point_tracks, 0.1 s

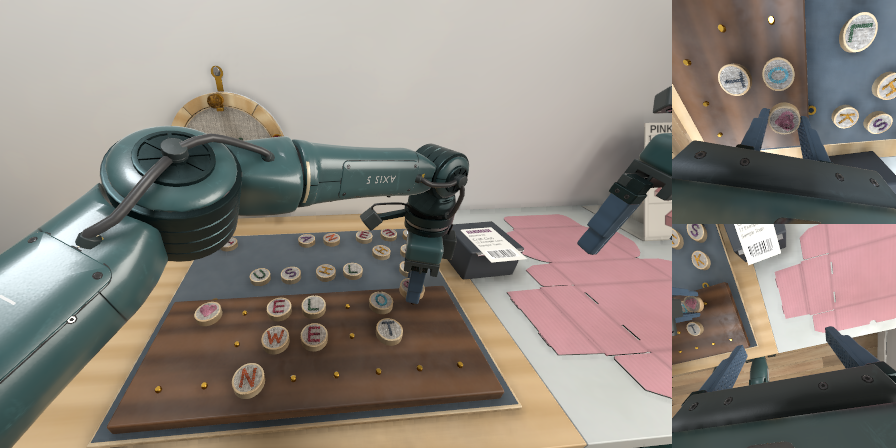R 358 18 318, 0 77 64, 100 -5 5, 110. L 135 107 471, 0 85 52, 27 -50 82, 41. Base. Camera 413, 0 -85 -53
0: (736.4, 139.6, 0.242)
1: (587.2, 241.0, 0.315)
2: (691.4, 235.6, 0.322)
10: (424.6, 226.0, 0.409)
11: (413.1, 273.1, 0.496)
12: (412.0, 297.2, 0.446)
base: (0.000, 0.000, 0.000)

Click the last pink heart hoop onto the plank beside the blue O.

0: (736.4, 139.8, 0.242)
1: (587.3, 241.0, 0.315)
2: (691.4, 235.7, 0.322)
10: (426.9, 235.7, 0.418)
11: (415.1, 282.0, 0.501)
12: (414.3, 302.3, 0.460)
